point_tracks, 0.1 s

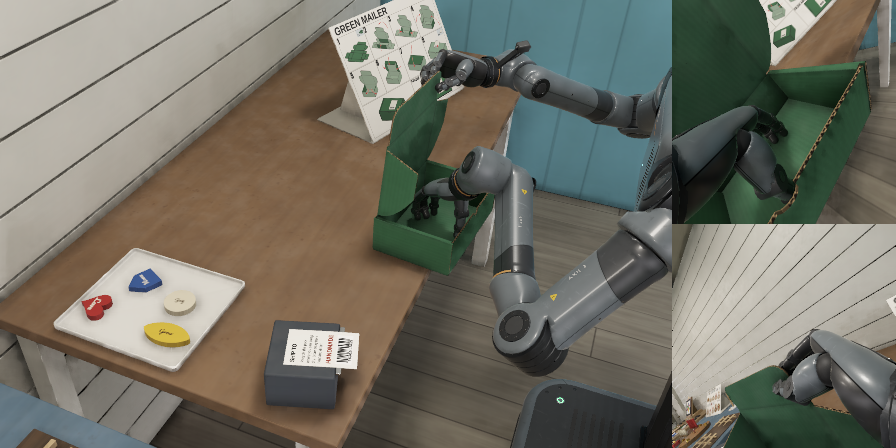R 201 -283 1413, -54 61 -58, -81 -56 17, 2, tips 17 36 124, 24 55 126, 6 54 125, -13 52 121. L 227 -5 1484, -1 80 61, 55 51 -66, 71, tips 16 -2 123, 28 -90 125, 6 -89 124, -17 -92 121. Base. Camera 1682, 1 -80 -60
0: (461.0, 53.8, 1.483)
1: (439.4, 84.9, 1.412)
2: (430.3, 79.2, 1.415)
3: (0.017, 0.036, 0.124)
4: (0.024, 0.055, 0.126)
5: (0.006, 0.054, 0.125)
6: (-0.013, 0.052, 0.121)
10: (448.9, 172.8, 1.411)
11: (456.9, 231.7, 1.453)
12: (428.8, 209.6, 1.514)
13: (0.016, -0.002, 0.123)
14: (0.028, -0.090, 0.125)
15: (0.006, -0.089, 0.124)
16: (-0.017, -0.092, 0.121)
base: (0.000, 0.000, 0.000)

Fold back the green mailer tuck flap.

0: (463.9, 57.7, 1.483)
1: (440.7, 88.6, 1.414)
2: (432.9, 82.0, 1.415)
3: (0.020, 0.061, 0.114)
4: (0.023, 0.038, 0.119)
5: (0.006, 0.049, 0.122)
6: (-0.013, 0.047, 0.121)
10: (448.1, 178.0, 1.417)
11: (456.2, 236.5, 1.459)
12: (428.4, 214.6, 1.520)
13: (0.017, -0.004, 0.124)
14: (0.027, -0.090, 0.125)
15: (0.006, -0.091, 0.125)
